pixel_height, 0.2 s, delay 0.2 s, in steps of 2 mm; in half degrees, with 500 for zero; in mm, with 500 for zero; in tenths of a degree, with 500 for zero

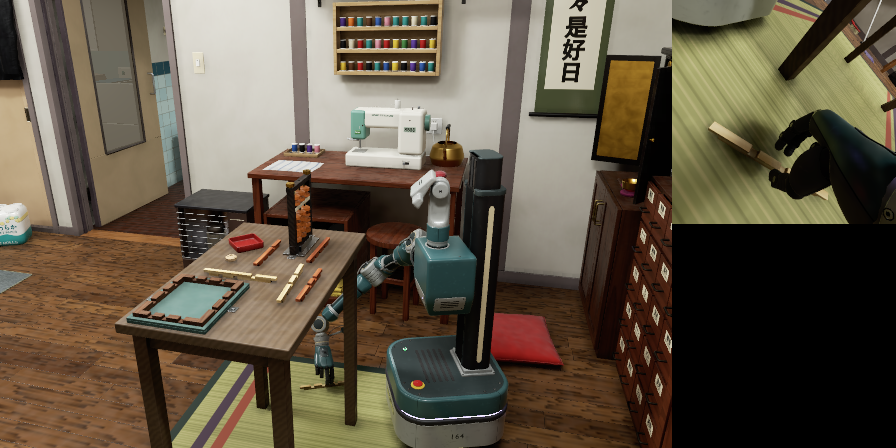R -55 1399 1910, -1 100 -1, 17 -1 -98, 25, tips 15 26 124, 24 66 125, 6 66 125, -9 40 66, -21 39 59. Base. Camera 1440, -1 35 94, 100 2 0

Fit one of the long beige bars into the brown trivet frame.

R327381012500500500492t500505500i500495500m501496500r499500500l500500501
